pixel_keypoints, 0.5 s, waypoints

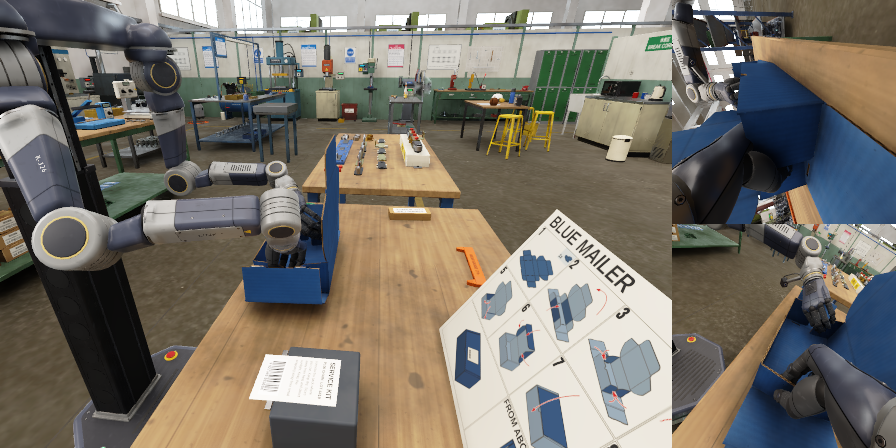R -137 115 753, -21 88 43, 12 -41 90, 0, tips 16 38 123, 21 50 126, 6 50 124, -13 48 121, -27 52 109. L -50 29 964, 79 61 9, 21 -40 90, 0, tips 15 -44 122, 18 -56 126, 5 -52 127, -12 -50 121, -27 -51 109. Base. Camera 1262, 0 -91 -41

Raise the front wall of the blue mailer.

R445510503436583502439576502t504539477i498474486m499493496r501498500l500499500 L448479501483514499481518499t497473485i502522490m499510494r501505498l501501500 B501500500
